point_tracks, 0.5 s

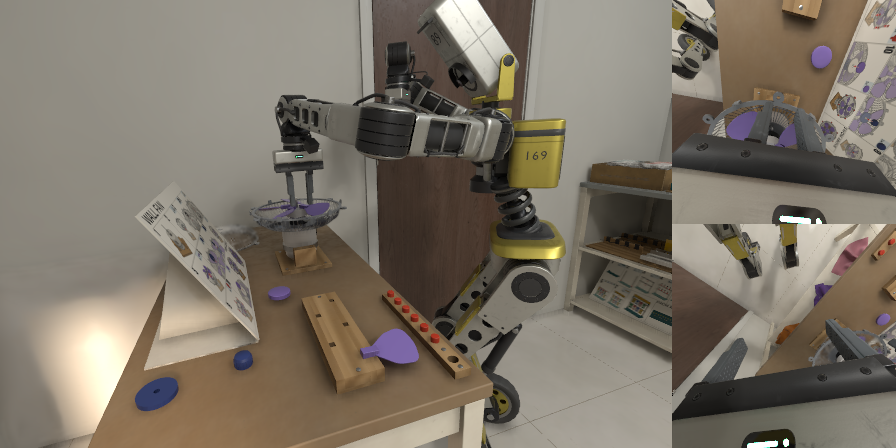R 179 -255 942, 6 96 28, -39 28 -88, 110. L -85 -58 799, 5 95 30, -96 12 -24, 31. Base. Camera 371, -6 -96 -28
0: (397.2, 89.3, 0.909)
1: (402.5, 133.3, 0.999)
2: (392.1, 135.1, 0.885)
10: (296.1, 148.8, 0.763)
11: (289.8, 200.3, 0.793)
12: (310.5, 198.1, 0.805)
base: (0.000, 0.000, 0.000)

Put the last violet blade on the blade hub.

0: (397.2, 89.3, 0.909)
1: (402.5, 133.3, 0.999)
2: (392.2, 135.2, 0.885)
10: (307.8, 164.5, 0.695)
11: (300.6, 221.4, 0.715)
12: (321.2, 216.6, 0.745)
